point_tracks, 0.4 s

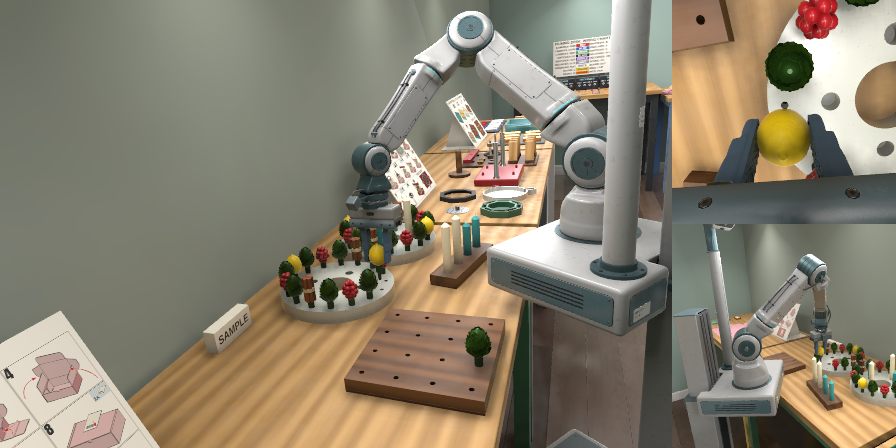R 97 75 1167, 8 97 23, -87 -4 49, 38. Base. Camera 559, -12 -94 -31
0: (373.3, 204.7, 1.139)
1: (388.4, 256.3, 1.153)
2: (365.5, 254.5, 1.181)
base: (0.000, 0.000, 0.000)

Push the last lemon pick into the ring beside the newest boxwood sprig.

0: (374.9, 213.2, 1.147)
1: (387.8, 264.2, 1.163)
2: (369.0, 262.6, 1.186)
